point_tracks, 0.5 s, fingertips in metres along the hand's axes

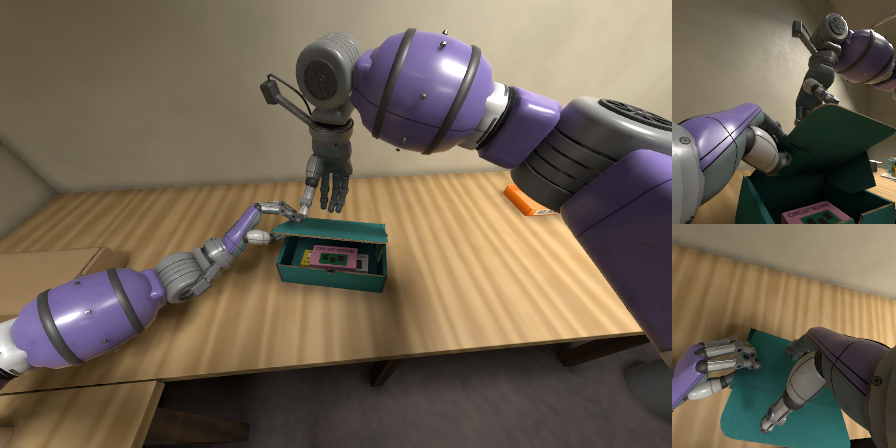R -37 -30 427, -25 93 27, 30 -19 93, 96, tips 15 -11 124, 21 104 125, 4 104 126, -12 105 122. L -87 3 472, 90 6 42, -7 100 0, 1, tips 15 -42 123, 23 -56 124, 5 -59 124, -12 -61 120. Base. Head 0 46. Camera 476, 0 -69 -72
0: (331.3, 142.4, 0.394)
1: (302.3, 211.5, 0.372)
2: (326.1, 203.8, 0.481)
3 thumb: (0.015, -0.011, 0.124)
4 index: (0.021, 0.104, 0.125)
5 middle: (0.004, 0.104, 0.126)
6 ring: (-0.012, 0.105, 0.122)
10: (231.1, 220.9, 0.421)
11: (293.4, 229.5, 0.472)
12: (294.0, 219.7, 0.472)
13 thumb: (0.015, -0.042, 0.123)
14 index: (0.023, -0.056, 0.124)
15 middle: (0.005, -0.059, 0.124)
16 ring: (-0.012, -0.061, 0.120)
base: (0.000, 0.000, 0.000)
head: (-0.001, 0.804)

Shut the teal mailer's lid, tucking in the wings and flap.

0: (327.5, 155.5, 0.402)
1: (297.8, 223.4, 0.382)
2: (322.9, 213.3, 0.490)
3 thumb: (0.015, -0.010, 0.124)
10: (231.7, 221.5, 0.424)
11: (293.6, 230.1, 0.475)
12: (294.3, 220.7, 0.475)
13 thumb: (0.028, -0.078, 0.099)
14 index: (0.020, -0.037, 0.115)
15 middle: (0.005, -0.048, 0.119)
16 ring: (-0.011, -0.054, 0.118)
head: (0.000, 0.804)
